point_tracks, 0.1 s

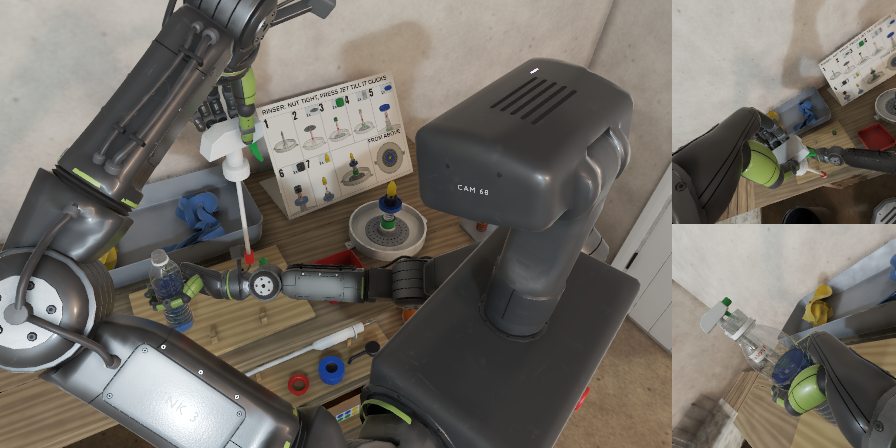R -356 148 958, -79 51 -35, -61 -55 58, 14, tips 16 28 122, 20 61 124, 5 52 124, -12 60 120, -27 87 110. L -128 -125 632, 3 70 72, 53 60 -60, 22, tips 18 -27 124, 22 -65 126, 4 -63 125, -12 -61 121, -27 -60 109. Base. Camera 1694, 1 -73 -68
0: (207.3, 265.5, 1.000)
1: (156.9, 303.8, 0.948)
2: (150.1, 292.9, 0.967)
3: (0.016, 0.028, 0.122)
4: (0.020, 0.061, 0.124)
5: (0.005, 0.052, 0.124)
6: (-0.012, 0.060, 0.120)
7: (-0.027, 0.087, 0.110)
10: (217.9, 36.6, 0.546)
11: (243.3, 134.3, 0.620)
12: (230.2, 119.0, 0.645)
13: (0.018, -0.027, 0.124)
14: (0.022, -0.065, 0.126)
15: (0.004, -0.063, 0.125)
16: (-0.012, -0.061, 0.121)
17: (-0.027, -0.060, 0.109)
base: (0.000, 0.000, 0.000)

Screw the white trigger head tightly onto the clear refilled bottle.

0: (206.7, 264.7, 0.998)
1: (154.9, 300.8, 0.950)
2: (150.8, 294.4, 0.962)
3: (0.016, 0.050, 0.116)
4: (0.020, 0.048, 0.121)
5: (0.005, 0.043, 0.120)
6: (-0.012, 0.058, 0.120)
7: (-0.028, 0.089, 0.109)
10: (218.1, 36.5, 0.547)
11: (241.0, 131.4, 0.624)
12: (232.5, 121.5, 0.641)
13: (0.019, -0.058, 0.112)
14: (0.020, -0.045, 0.119)
15: (0.004, -0.055, 0.122)
16: (-0.012, -0.057, 0.119)
17: (-0.027, -0.059, 0.109)
